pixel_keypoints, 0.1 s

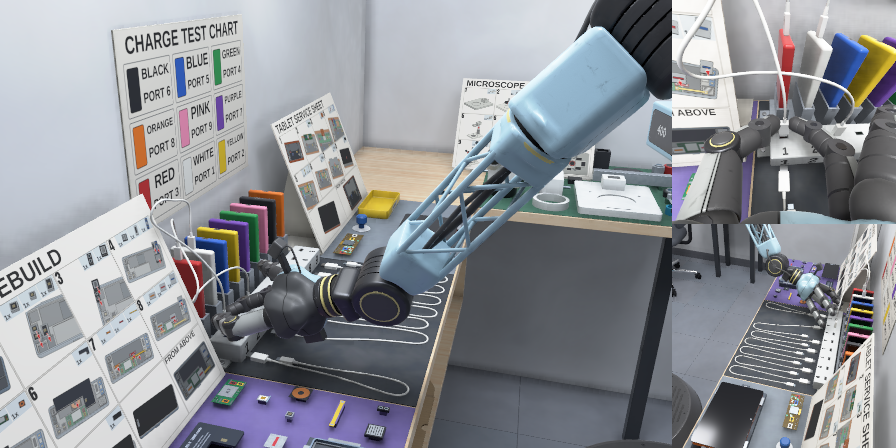R -166 144 1016, -85 21 48, 39 -36 85, 9, tips 0 -17 175, 30 121 161, 0 16 177, -30 126 156. Base. Camera 574, 1 -93 -36

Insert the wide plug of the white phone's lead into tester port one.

R457617500391639504398630497t500522490i500505495m500464480r500500500 B500500500
